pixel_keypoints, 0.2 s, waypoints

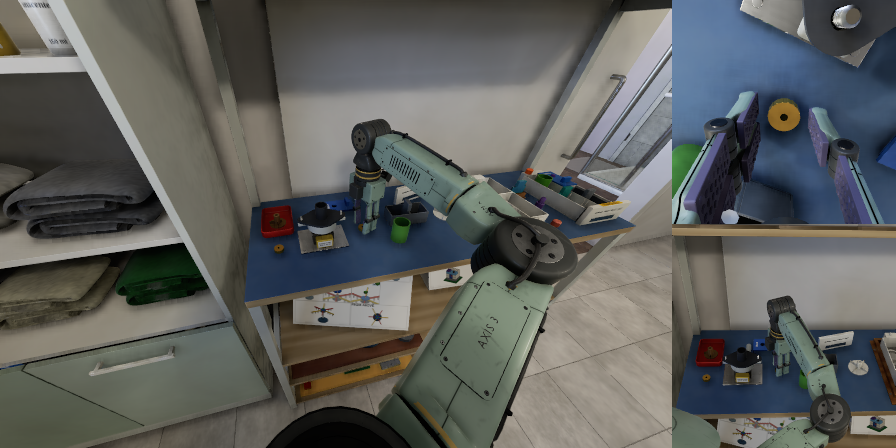R 80 -6 678, 0 78 62, -60 -50 62, 39. Camera 452, 0 -78 -63

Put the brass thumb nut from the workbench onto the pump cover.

R530447509533507509519491508
